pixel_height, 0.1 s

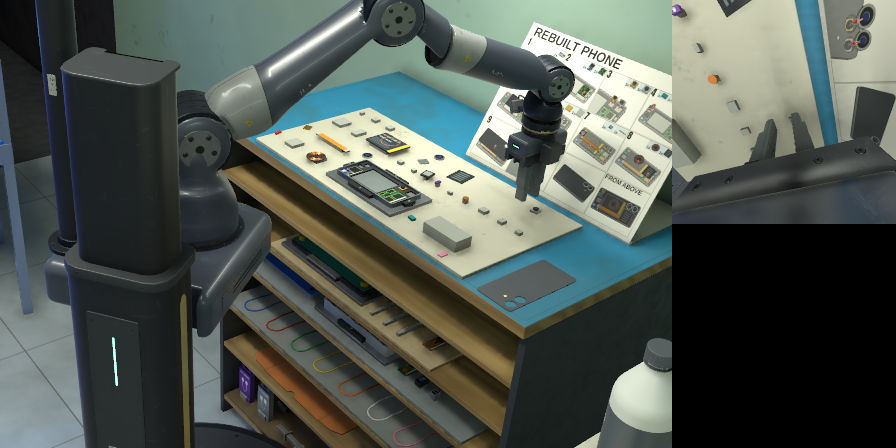R 403 831 1559, -1 100 0, 79 1 61, 24. Base. Camera 879, 3 51 86, 100 -6 0

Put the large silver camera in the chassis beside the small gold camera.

R538195042500500499500 B500500500
